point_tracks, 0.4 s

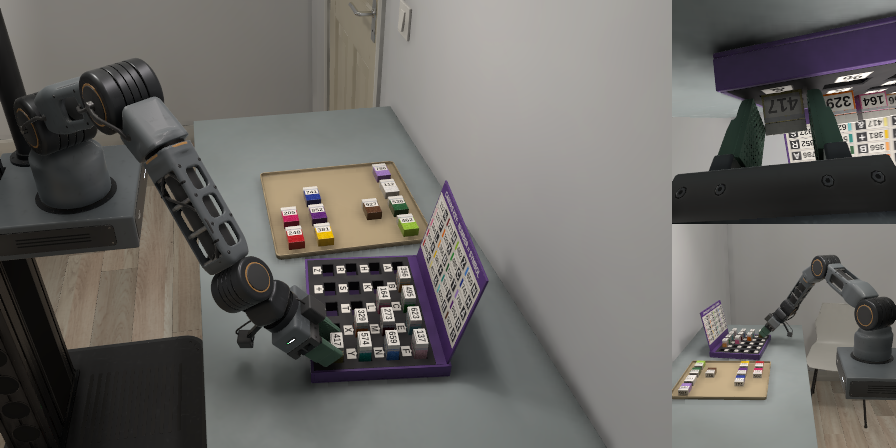R -13 197 1007, 67 56 48, -7 -59 80, 40. Base. Camera 804, 2 -81 -59
0: (274.4, 306.7, 0.950)
1: (328.4, 357.5, 0.983)
2: (326.2, 329.9, 1.031)
base: (0.000, 0.000, 0.000)

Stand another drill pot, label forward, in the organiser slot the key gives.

0: (272.3, 306.0, 0.948)
1: (326.5, 357.7, 0.980)
2: (324.3, 328.6, 1.031)
